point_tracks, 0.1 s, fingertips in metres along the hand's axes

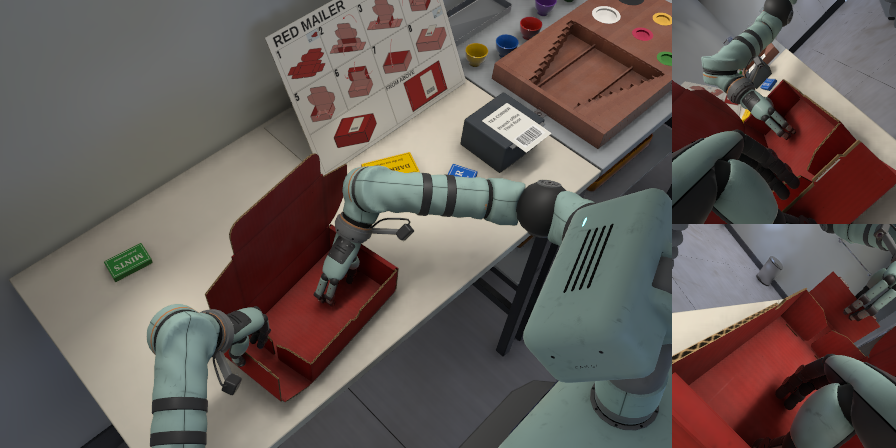R 7 115 1288, 1 60 80, -64 62 -45, 41, tips 12 13 104, 18 67 105, 3 65 105. L -128 191 1133, 3 58 82, -59 67 -45, 26, tips 12 -10 104, 18 -49 105, 3 -49 105. Base. Camera 1116, -1 -60 -80
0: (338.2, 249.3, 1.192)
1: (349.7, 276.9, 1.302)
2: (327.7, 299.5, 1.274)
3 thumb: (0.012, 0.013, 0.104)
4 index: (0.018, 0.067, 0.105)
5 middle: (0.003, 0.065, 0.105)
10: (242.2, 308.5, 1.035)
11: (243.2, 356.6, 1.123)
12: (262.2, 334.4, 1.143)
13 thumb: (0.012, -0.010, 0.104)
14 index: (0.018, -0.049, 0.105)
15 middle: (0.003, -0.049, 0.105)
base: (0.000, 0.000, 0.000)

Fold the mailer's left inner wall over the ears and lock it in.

0: (338.0, 251.7, 1.199)
1: (349.8, 278.8, 1.308)
2: (328.3, 301.0, 1.282)
3 thumb: (0.014, 0.014, 0.104)
4 index: (0.017, 0.065, 0.105)
5 middle: (0.003, 0.067, 0.106)
10: (251.4, 293.2, 1.034)
11: (255.7, 338.0, 1.126)
12: (267.3, 324.6, 1.139)
13 thumb: (0.013, -0.013, 0.104)
14 index: (0.018, -0.044, 0.105)
15 middle: (0.003, -0.044, 0.105)
